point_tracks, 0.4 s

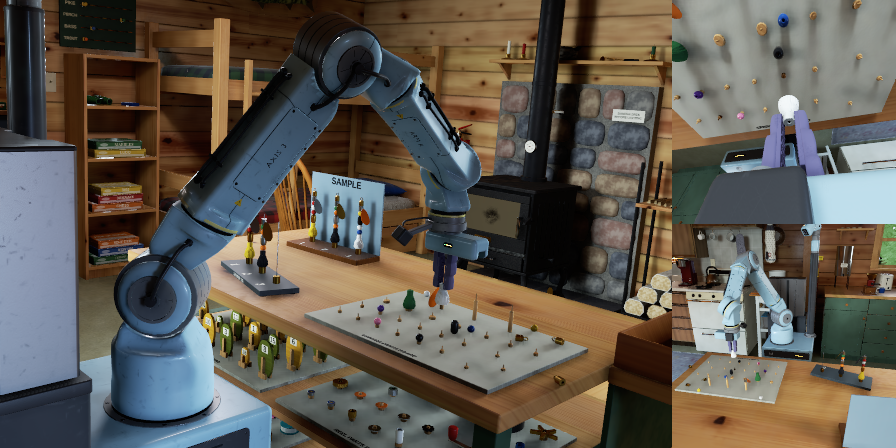R 182 97 1221, -6 98 19, 69 17 -71, 11. Base. Camera 432, 6 -98 -19
0: (445.8, 211.0, 1.199)
1: (432.9, 277.2, 1.232)
2: (447.1, 281.3, 1.210)
base: (0.000, 0.000, 0.000)

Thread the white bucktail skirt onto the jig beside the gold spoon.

0: (394.8, 182.1, 1.268)
1: (384.7, 245.6, 1.301)
2: (395.2, 248.8, 1.279)
